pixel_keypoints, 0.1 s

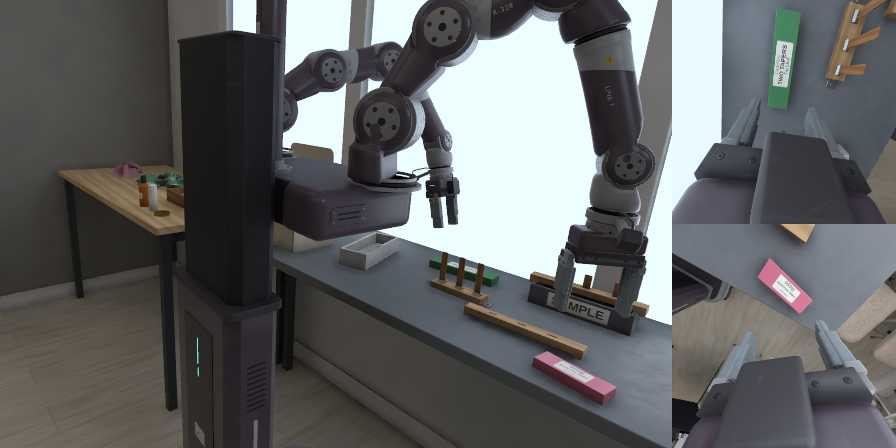R 405 127 702, -6 96 27, 99 8 -7, 85. L 309 -5 1248, 12 99 7, -72 13 -68, 64. Base. Camera 445, 6 -96 -26

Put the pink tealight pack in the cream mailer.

R769510499 L618439482612508479630501486 B500500500
